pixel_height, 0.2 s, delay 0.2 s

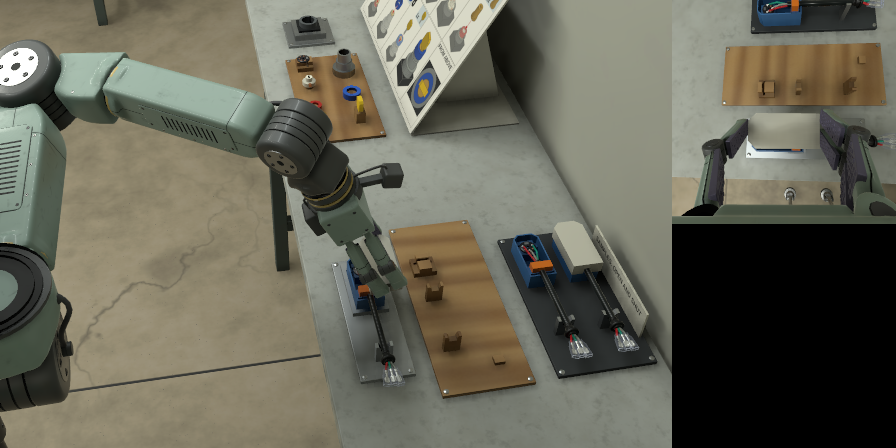R 59 834 818, 43 89 12, 18 5 -98, 86. Camera 909, 0 69 73, 100 0 0

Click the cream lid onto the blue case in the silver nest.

R364260060500500500491
